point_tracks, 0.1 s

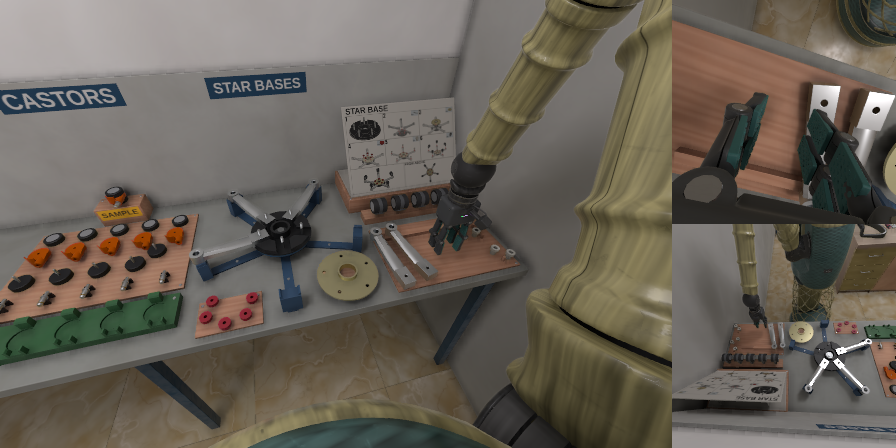R 300 50 745, 0 75 66, -97 17 -18, 44. Base. Head -24 42. Camera 624, 0 -75 -66
0: (457.0, 206.9, 0.665)
1: (454.6, 239.2, 0.751)
2: (433.6, 243.5, 0.739)
base: (0.000, 0.000, 0.000)
head: (-0.417, 0.725)

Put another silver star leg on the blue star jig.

0: (448.2, 205.5, 0.662)
1: (446.1, 237.4, 0.749)
2: (426.1, 243.1, 0.733)
head: (-0.415, 0.725)
